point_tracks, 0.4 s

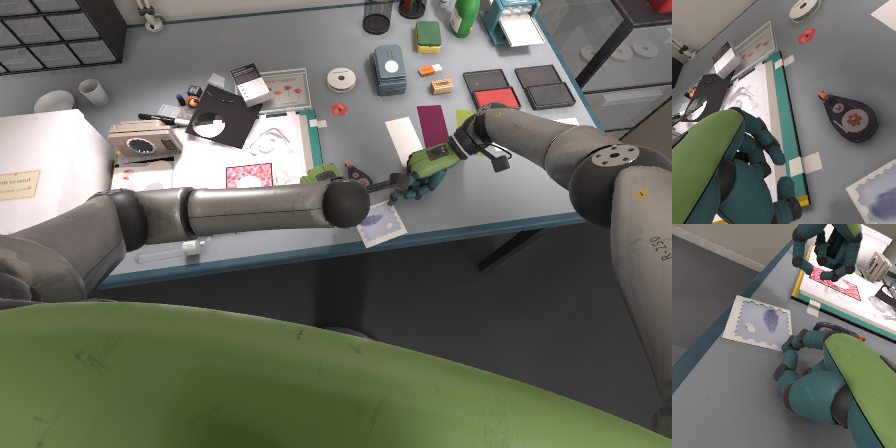R 183 -60 784, -14 67 73, -98 1 -19, 0, tips 32 78 94, 29 109 121, 6 40 64, -10 38 59, -22 37 55. L -9 -52 716, -1 38 92, 34 87 -36, 4, tips 17 -33 106, 18 -62 108, 6 -43 74, -10 -40 66, -22 -39 59. Camera 681, 0 -40 -92
0: (432.3, 154.8, 0.696)
1: (418.4, 197.1, 0.786)
2: (410.3, 197.1, 0.782)
3: (0.032, 0.078, 0.094)
4: (0.029, 0.109, 0.121)
5: (0.006, 0.040, 0.064)
6: (-0.010, 0.038, 0.059)
7: (-0.022, 0.037, 0.055)
10: (330.3, 168.3, 0.605)
11: (332.6, 203.3, 0.711)
12: (328.7, 193.5, 0.720)
13: (0.017, -0.033, 0.106)
14: (0.018, -0.062, 0.108)
15: (0.006, -0.043, 0.074)
16: (-0.010, -0.040, 0.066)
17: (-0.022, -0.039, 0.059)

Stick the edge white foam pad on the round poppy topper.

0: (431.5, 156.3, 0.699)
1: (418.6, 198.1, 0.790)
2: (410.5, 198.2, 0.786)
4: (0.026, 0.100, 0.124)
7: (-0.022, 0.038, 0.056)
10: (355.4, 176.6, 0.602)
11: (354.7, 210.0, 0.709)
12: (348.1, 201.4, 0.717)
14: (0.018, -0.061, 0.108)
17: (-0.021, -0.039, 0.059)
